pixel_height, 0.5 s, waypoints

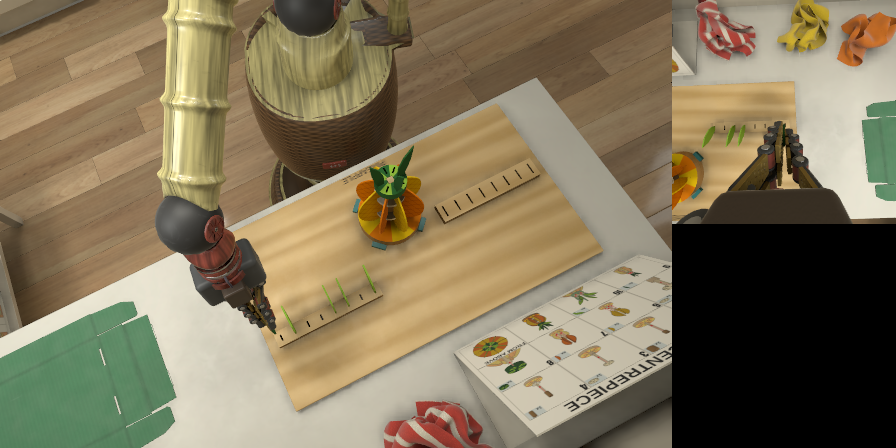R -195 847 143, 13 95 -27, -90 0 -44, 2. Camera 1028, -8 94 34, 100 8 0

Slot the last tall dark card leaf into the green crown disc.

R269268311501500500498
